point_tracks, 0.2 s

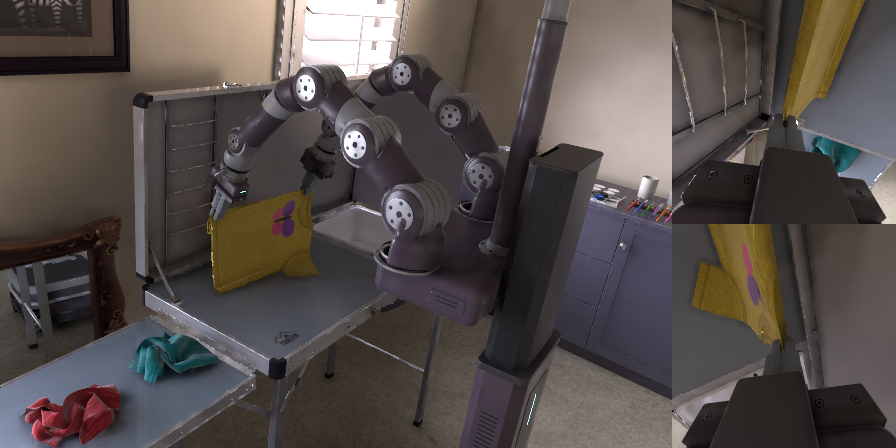R -88 -104 1764, -40 75 53, -68 -63 37, 4. L -301 -27 1512, -40 75 53, 69 62 -37, 4. Base. Camera 1580, 11 -92 -37
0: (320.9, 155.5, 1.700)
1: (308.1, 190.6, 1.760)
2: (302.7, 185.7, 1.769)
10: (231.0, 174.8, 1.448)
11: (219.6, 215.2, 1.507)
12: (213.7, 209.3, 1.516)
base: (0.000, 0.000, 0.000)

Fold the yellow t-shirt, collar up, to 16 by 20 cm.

0: (320.9, 146.7, 1.692)
1: (305.8, 180.4, 1.755)
2: (301.3, 175.8, 1.762)
10: (231.7, 165.1, 1.436)
11: (218.4, 204.6, 1.499)
12: (212.1, 197.7, 1.507)
